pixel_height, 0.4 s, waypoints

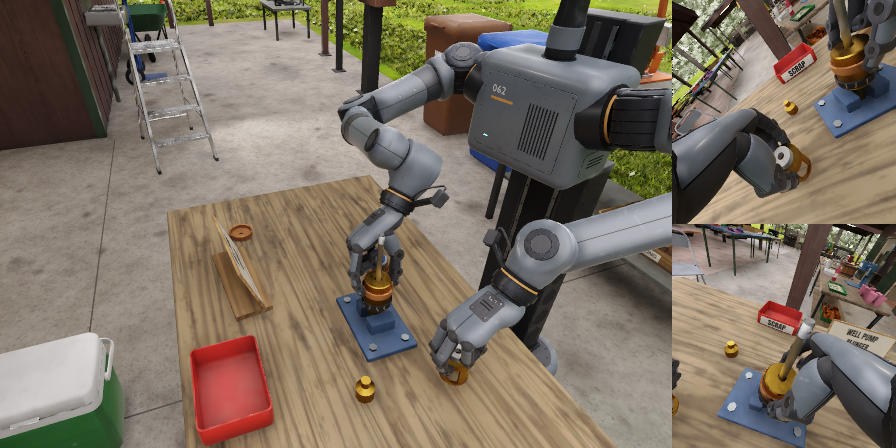R 76 523 554, 14 94 -31, -96 5 -28, 31, tips 15 13 123, 26 79 125, 6 44 67, -13 40 60. L 200 560 427, 1 100 1, 88 -1 47, 38, tips 16 -20 123, 26 -75 125, 6 -74 124, -14 -42 56. Base. Camera 625, 0 58 82, 100 -1 0

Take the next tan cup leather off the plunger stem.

R376277112500500500485t503528494i497470492m500500497r500501498 L457353067500500500485t503476494i499512498m500512496r500500500 B500500500
